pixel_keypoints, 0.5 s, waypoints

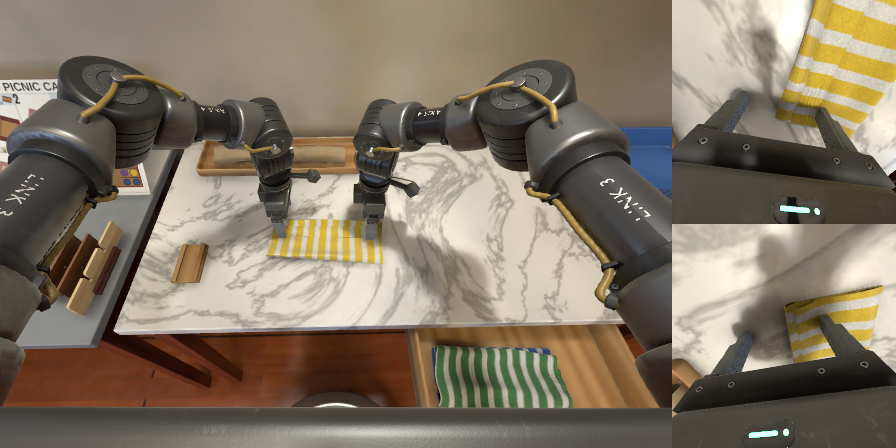R 86 -14 787, 0 59 81, -2 81 -59, 95. L -133 -18 790, 0 58 81, -2 81 -58, 94. Base. Head 0 54. Camera 1472, 0 -58 -81

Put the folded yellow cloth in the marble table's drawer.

R536438511531460509532512510 L441436510 B500500500 E501500
